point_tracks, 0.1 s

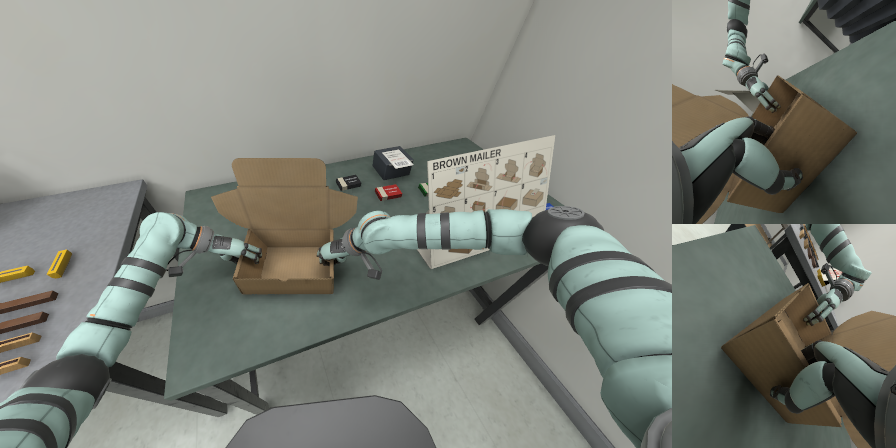R -11 104 658, -2 46 89, -100 -7 2, 3, tips 12 32 102, 18 47 103, 3 49 103. L -236 100 650, 21 52 83, -98 17 14, 26, tips 13 -23 103, 18 -61 105, 4 -61 105. Base. Head -5 42. Camera 592, 1 -67 -74
0: (331.1, 244.1, 0.552)
1: (335.3, 261.3, 0.658)
2: (326.7, 260.7, 0.658)
3: (0.012, 0.032, 0.102)
4: (0.018, 0.047, 0.103)
5: (0.003, 0.049, 0.103)
10: (220.7, 239.4, 0.551)
11: (239.7, 261.1, 0.653)
12: (255.4, 258.6, 0.647)
13: (0.013, -0.023, 0.103)
14: (0.018, -0.061, 0.105)
15: (0.004, -0.061, 0.105)
base: (0.000, 0.000, 0.000)
head: (-0.096, 0.728)

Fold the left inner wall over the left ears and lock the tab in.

0: (331.1, 245.3, 0.556)
1: (334.8, 262.2, 0.662)
2: (327.6, 261.7, 0.663)
3: (0.019, 0.061, 0.085)
4: (0.017, 0.034, 0.097)
5: (0.004, 0.040, 0.100)
10: (218.3, 238.6, 0.552)
11: (240.2, 260.5, 0.653)
12: (252.0, 258.4, 0.648)
13: (0.013, -0.029, 0.102)
14: (0.018, -0.054, 0.104)
15: (0.004, -0.056, 0.105)
